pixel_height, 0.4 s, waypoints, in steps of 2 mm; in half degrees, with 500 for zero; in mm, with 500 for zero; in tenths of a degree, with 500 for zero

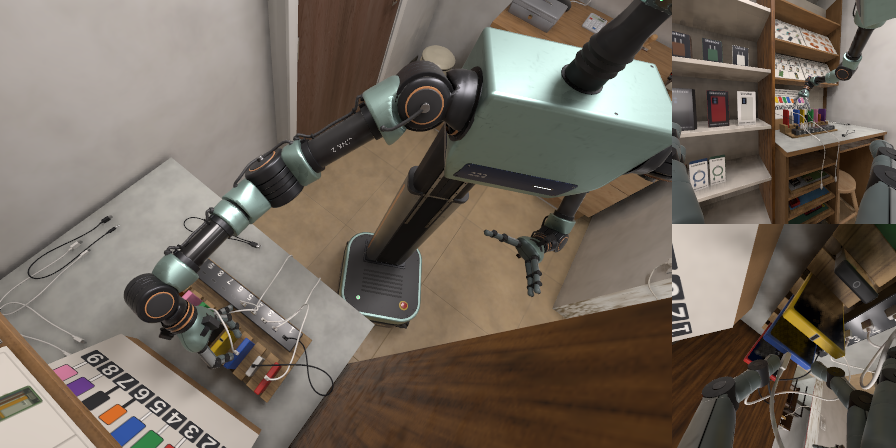R -146 789 50, 46 83 -31, -2 36 93, 66, tips 0 -13 145, 12 104 128, -12 38 148. L 587 801 292, -88 -20 -43, -45 5 89, 126, tips 0 96 132, 12 -103 128, -12 -103 128. Base. Camera 1848, 11 90 43, 99 -12 0

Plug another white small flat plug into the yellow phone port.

R217347544500500500493t500500500i500500500m500486499 L506260523500500500500t500500500i500500500m500500500
